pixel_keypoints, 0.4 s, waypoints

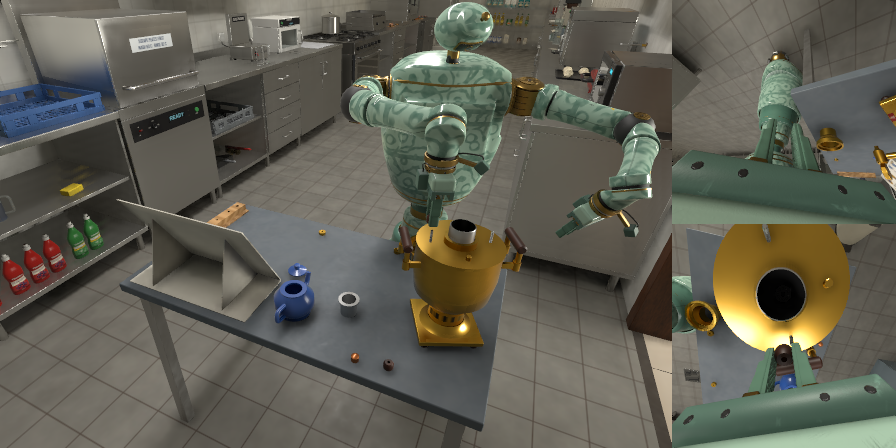R 218 -14 897, 0 85 53, -1 53 -85, 22. L 627 20 1086, -24 50 83, -88 25 -41, 21. Base. Camera 788, 0 -85 -52

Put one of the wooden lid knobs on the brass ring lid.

R603423492595493481596500502 L761474500 B500500500
